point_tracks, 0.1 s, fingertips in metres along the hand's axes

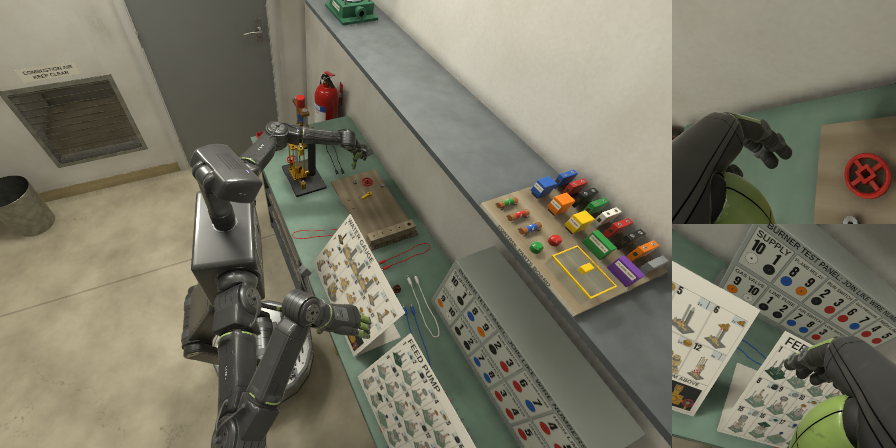R 16 272 934, -5 61 79, 98 -12 15, 96, tips 15 -12 123, 21 106 124, 4 106 125, -13 107 122, -28 104 102. L 108 -295 1678, -6 60 80, -57 64 -52, 66, tips 15 -7 124, 24 -87 125, 6 -87 125, -10 -40 66, -21 -39 60. Base. Camera 2114, 4 -60 -80
0: (344.2, 306.8, 0.839)
1: (319.5, 329.2, 0.925)
2: (362.3, 322.1, 0.943)
3 thumb: (0.015, -0.012, 0.123)
4 index: (0.021, 0.106, 0.124)
5 middle: (0.004, 0.106, 0.125)
6 ring: (-0.013, 0.107, 0.122)
7 little: (-0.028, 0.104, 0.102)
10: (360.8, 141.3, 1.582)
11: (352.9, 166.0, 1.656)
12: (362.5, 156.2, 1.700)
13 thumb: (0.015, -0.007, 0.124)
14 index: (0.024, -0.087, 0.125)
15 middle: (0.006, -0.087, 0.125)
16 ring: (-0.010, -0.040, 0.066)
17 little: (-0.021, -0.039, 0.060)
base: (0.000, 0.000, 0.000)

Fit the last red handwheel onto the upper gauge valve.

0: (344.0, 306.7, 0.839)
1: (319.4, 329.2, 0.925)
2: (362.2, 322.0, 0.943)
10: (366.9, 149.3, 1.610)
11: (359.4, 173.5, 1.683)
12: (367.9, 163.1, 1.729)
16 ring: (-0.010, -0.040, 0.065)
